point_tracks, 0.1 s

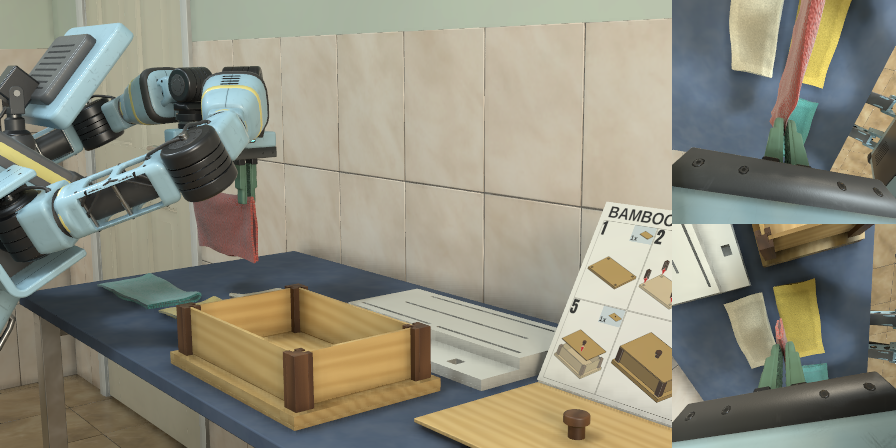R -168 -50 1850, 2 99 16, -82 11 -56, 6. L -283 -74 2012, 3 99 17, -82 12 -56, 4. Base. Camera 503, -2 -99 -17
0: (243.2, 132.1, 1.831)
1: (251.6, 195.6, 1.857)
2: (239.4, 196.9, 1.842)
10: (192.9, 127.5, 1.991)
11: (190.7, 187.1, 2.005)
12: (201.5, 185.9, 2.018)
base: (0.000, 0.000, 0.000)

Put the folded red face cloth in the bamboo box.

0: (243.5, 132.2, 1.830)
1: (252.2, 195.8, 1.856)
2: (239.4, 197.2, 1.841)
10: (193.2, 127.6, 1.990)
11: (191.8, 187.1, 2.005)
12: (200.7, 186.2, 2.016)
base: (-0.001, -0.011, 0.000)
